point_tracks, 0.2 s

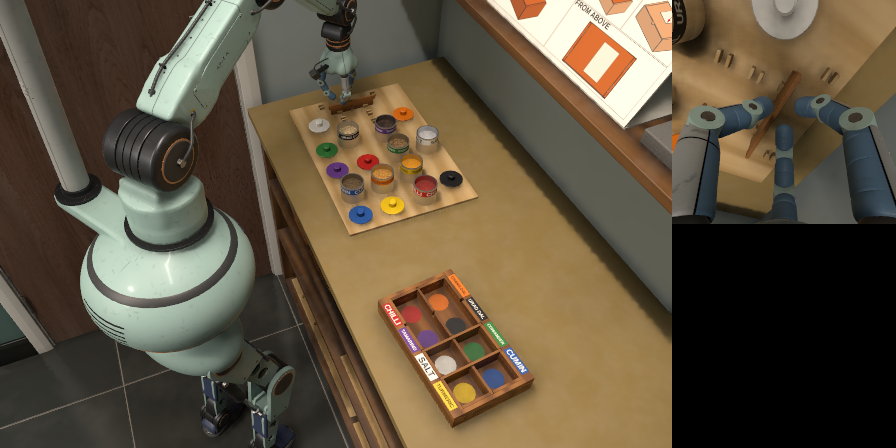R 11 -335 1663, 4 67 75, -33 -70 64, 23, tips 0 -20 146, 16 10 147, -16 10 146. Base. Camera 1090, -4 -66 -75
0: (337.7, 54.8, 1.574)
1: (342.1, 99.2, 1.650)
2: (336.7, 89.9, 1.677)
3: (0.000, -0.020, 0.146)
4: (0.016, 0.010, 0.147)
5: (-0.016, 0.010, 0.146)
base: (0.000, 0.000, 0.000)

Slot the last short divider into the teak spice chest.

0: (337.6, 55.2, 1.573)
1: (342.1, 99.4, 1.650)
2: (336.6, 90.0, 1.677)
3: (0.000, -0.020, 0.147)
4: (0.016, 0.010, 0.146)
5: (-0.016, 0.009, 0.146)
